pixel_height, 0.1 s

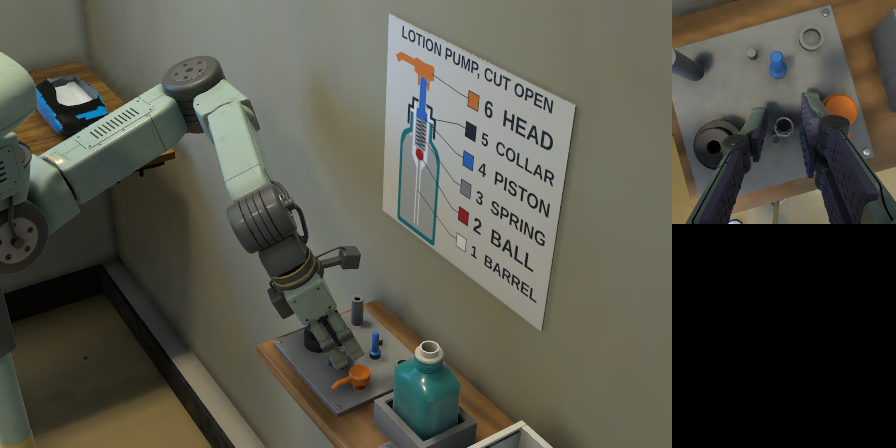R 8 822 1003, 41 91 12, 28 0 -96, 28. Camera 871, 0 53 85, 100 0 0

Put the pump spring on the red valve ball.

R340343049500500500483
